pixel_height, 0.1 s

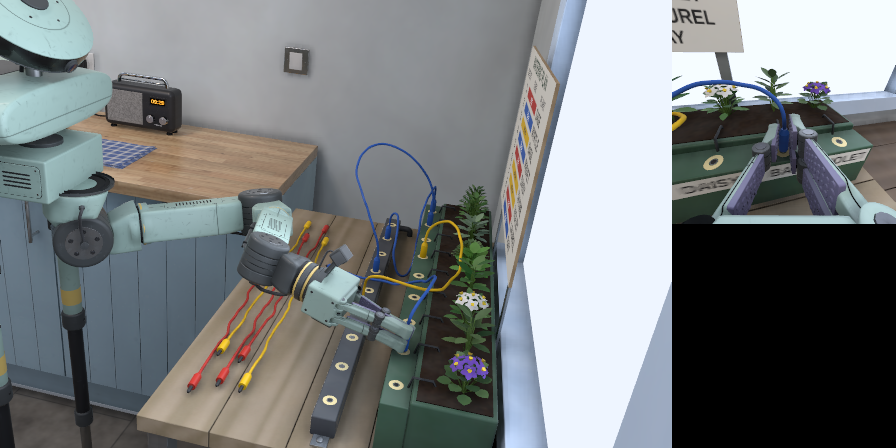R 146 512 796, 89 21 -41, -42 0 -91, 11. Base. Camera 628, 4 40 92, 100 -10 0

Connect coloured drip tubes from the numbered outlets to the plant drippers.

R398338104501500502489
